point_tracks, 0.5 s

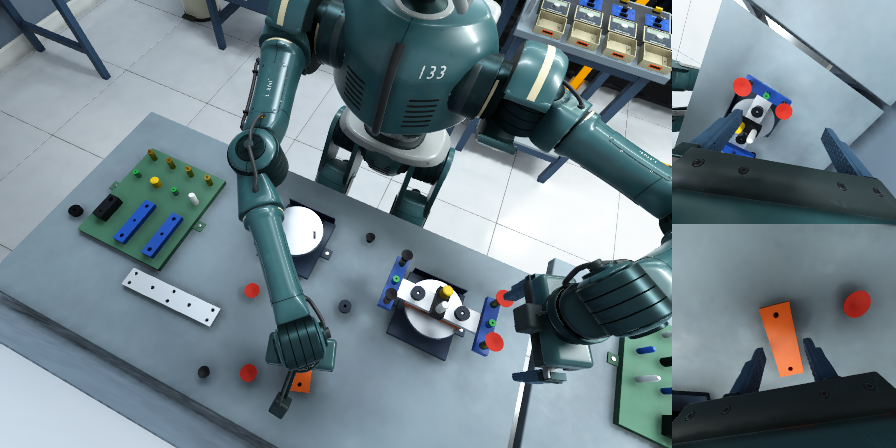R -63 257 674, -7 45 89, -99 -13 -1, 53. L 279 169 540, -5 45 89, -11 88 -45, 110. Base. Camera 757, 6 -46 -89
0: (300.5, 349.5, 0.567)
1: (320.8, 359.7, 0.674)
2: (282.9, 355.0, 0.673)
10: (566.1, 316.7, 0.433)
11: (522.3, 379.6, 0.510)
12: (511.5, 292.3, 0.569)
base: (0.000, 0.000, 0.000)

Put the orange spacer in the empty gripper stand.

0: (301.2, 349.5, 0.573)
1: (321.1, 359.6, 0.681)
2: (283.6, 355.0, 0.680)
10: (566.2, 316.7, 0.433)
11: (522.4, 379.6, 0.510)
12: (511.6, 292.3, 0.570)
